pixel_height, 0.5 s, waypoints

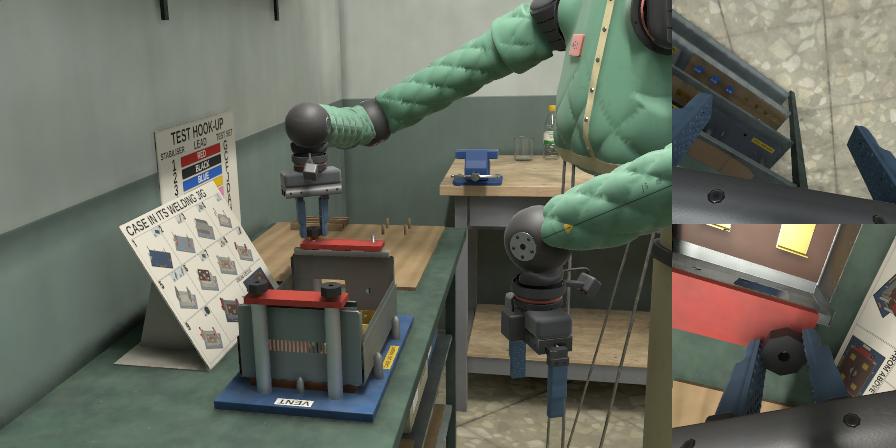R -60 381 1472, 0 100 0, -96 0 -27, 31. L 252 481 962, 0 100 0, 18 0 -98, 110. Base. Camera 583, -1 24 97, 100 4 0

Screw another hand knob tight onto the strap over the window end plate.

R312230202500506500515 L535386102500500500500 B500500500
